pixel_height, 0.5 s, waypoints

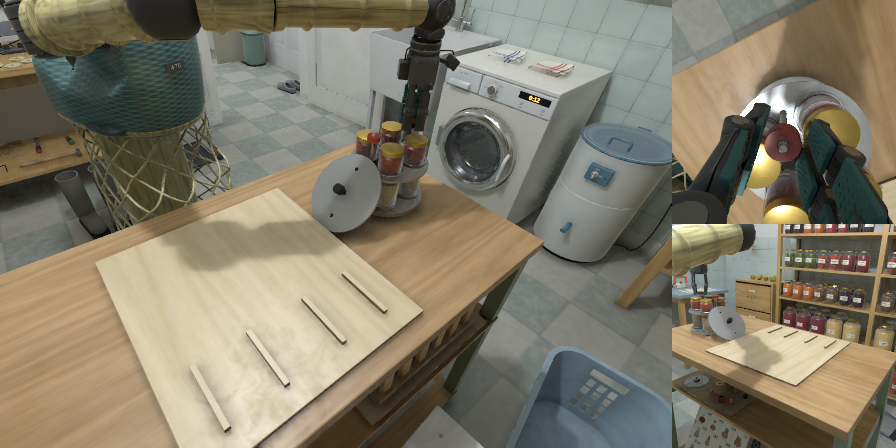R 193 362 811, 0 100 0, -5 0 -100, 36. Base. Camera 565, 2 65 76, 100 -3 0

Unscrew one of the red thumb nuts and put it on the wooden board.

R412117204500614500500 B500500500
